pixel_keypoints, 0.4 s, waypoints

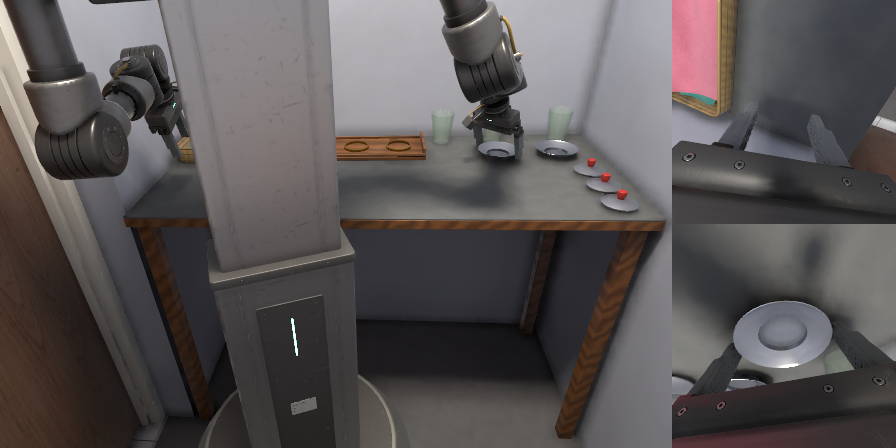R 444 -208 1228, 31 68 67, -63 -38 68, 110. L -375 -197 1082, 8 62 78, -7 78 -62, 61. Base. Camera 511, -5 -85 -52

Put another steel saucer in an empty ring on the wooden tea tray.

R657330500680394503642377498 L326315500340394500349360500 B500500500
